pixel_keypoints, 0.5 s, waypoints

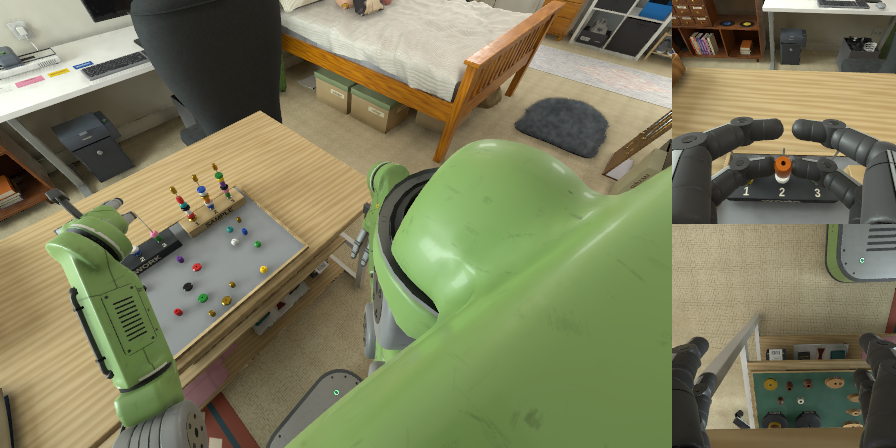R 115 55 797, 0 60 80, -68 59 -44, 126, tips 18 -74 147, 18 74 147, -18 74 147, -18 -74 147. L -519 -8 590, -63 -17 76, 68 -59 43, 6, tips 18 13 129, 18 -9 129, -18 -14 130, -18 13 130. Base. Camera 669, 0 -59 -81

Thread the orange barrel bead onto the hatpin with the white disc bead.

R543489500 L258500523265482517256489522t500500500i500500500m500504498r500496498 B500500500
